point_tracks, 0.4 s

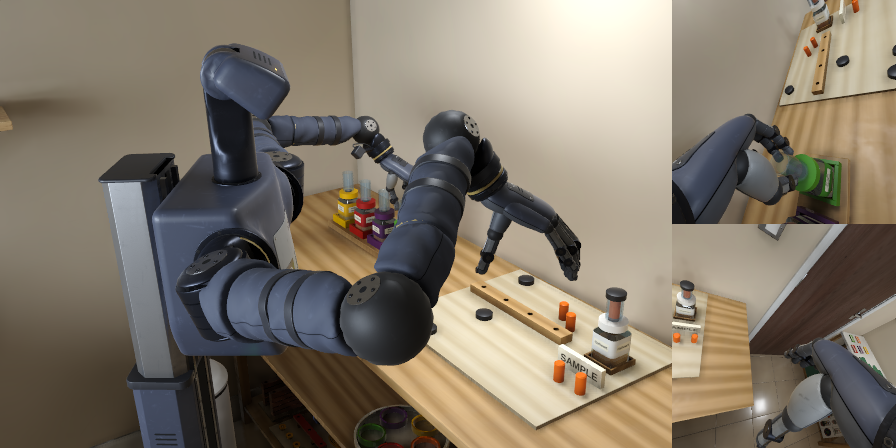R 267 59 1032, 6 92 39, 99 -2 -10, 96, tips 15 -12 123, 21 106 124, 4 106 125, -13 107 122, -28 104 102. L 178 -45 1881, 7 92 39, -92 -9 39, 22, tips 14 -26 124, 23 -62 125, 4 -63 124, -10 -43 56, -22 -42 51. Base. Camera 857, -5 -92 -39
0: (527.5, 185.2, 0.985)
1: (482.0, 265.5, 1.038)
2: (565.8, 264.4, 1.026)
3: (0.015, -0.012, 0.123)
4: (0.021, 0.106, 0.124)
5: (0.004, 0.106, 0.125)
6: (-0.013, 0.107, 0.122)
7: (-0.028, 0.104, 0.102)
10: (402.4, 161.4, 1.835)
11: (396.4, 205.0, 1.890)
12: (411.9, 206.4, 1.873)
13: (0.014, -0.026, 0.124)
14: (0.023, -0.062, 0.125)
15: (0.004, -0.063, 0.124)
16: (-0.010, -0.043, 0.056)
17: (-0.022, -0.042, 0.051)
base: (0.000, 0.000, 0.000)

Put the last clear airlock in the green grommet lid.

0: (529.0, 184.3, 0.989)
1: (483.4, 264.4, 1.042)
2: (566.9, 263.4, 1.030)
10: (402.9, 162.7, 1.839)
11: (399.3, 206.6, 1.890)
12: (409.4, 207.5, 1.880)
13: (0.019, -0.067, 0.106)
14: (0.020, -0.043, 0.117)
15: (0.005, -0.045, 0.115)
17: (-0.021, -0.041, 0.051)
